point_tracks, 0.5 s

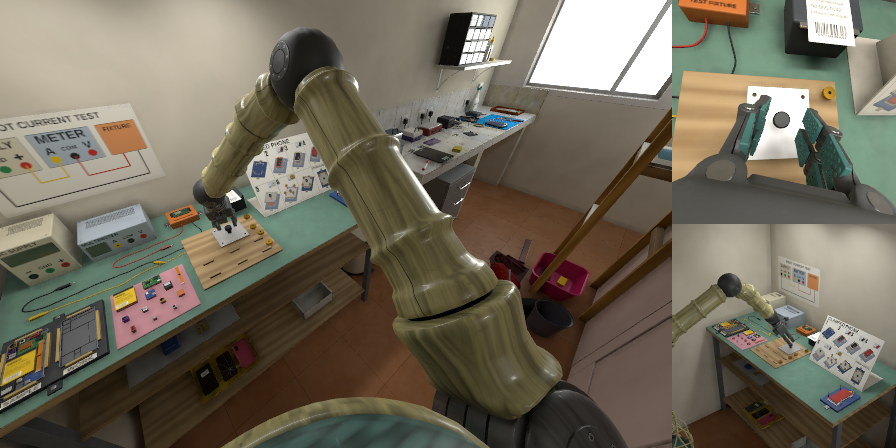R -423 -11 902, -22 36 91, 90 -27 33, 44. Base. Camera 636, 0 -78 -62
0: (217.3, 207.0, 0.794)
1: (215.4, 222.4, 0.892)
2: (233.2, 218.0, 0.913)
base: (0.000, 0.000, 0.000)

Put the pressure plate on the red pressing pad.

0: (217.9, 208.3, 0.803)
1: (216.1, 223.4, 0.901)
2: (233.7, 219.0, 0.922)
